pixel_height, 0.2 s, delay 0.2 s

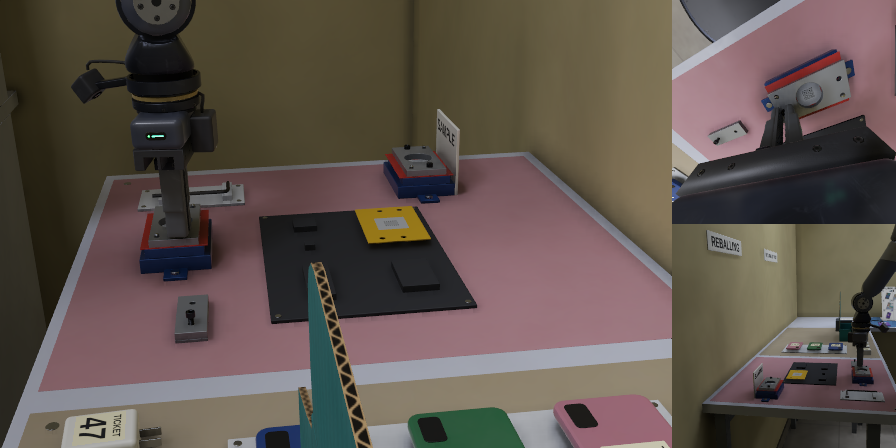R -166 318 804, 1 100 0, 1 0 100, 7. Camera 368, -1 37 93, 100 2 0

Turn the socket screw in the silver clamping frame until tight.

R177220051501610501493
